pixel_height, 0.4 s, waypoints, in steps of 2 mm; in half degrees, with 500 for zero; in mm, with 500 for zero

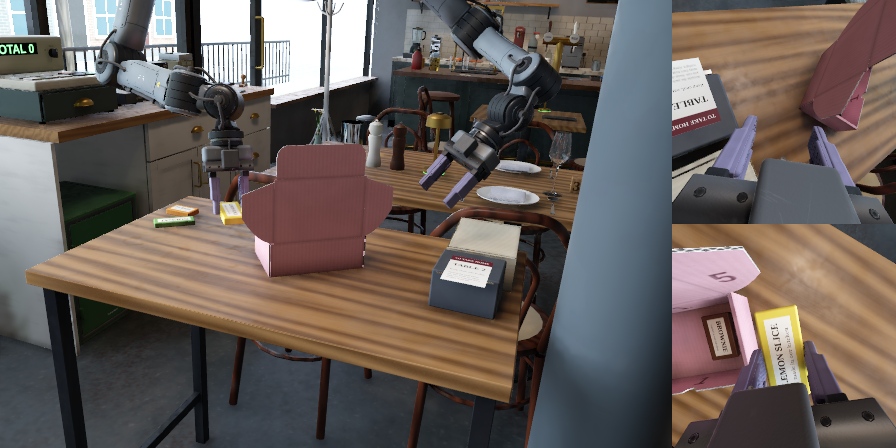R -195 364 1072, 9 96 -26, -94 0 -33, 45. L 216 305 1054, -63 74 -22, -57 -25 79, 61. Camera 1305, 2 34 94, 100 -5 0

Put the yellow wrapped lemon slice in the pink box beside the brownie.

R308207468500501500499
